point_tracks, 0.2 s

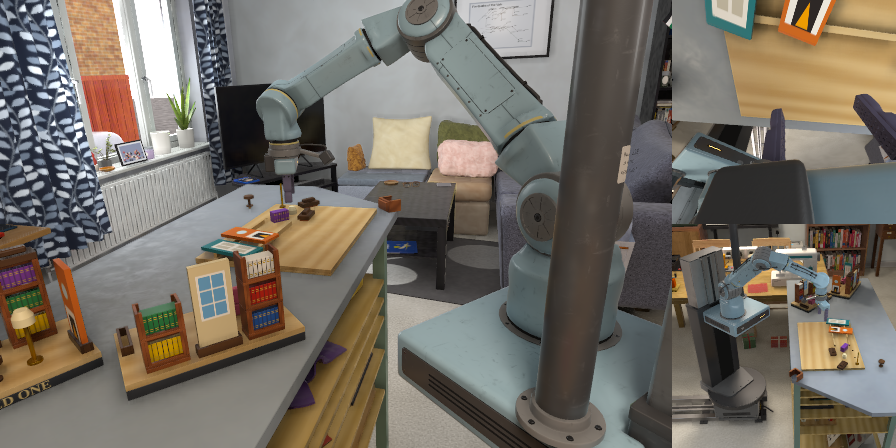R -104 -61 1002, 5 95 31, -2 -31 95, 69. Camera 393, -4 -95 -32
0: (283.0, 140.1, 0.964)
1: (286.0, 200.7, 0.959)
2: (289.0, 190.3, 1.044)

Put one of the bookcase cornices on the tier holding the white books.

0: (286.5, 142.2, 1.020)
1: (287.9, 199.6, 1.015)
2: (293.3, 189.7, 1.099)
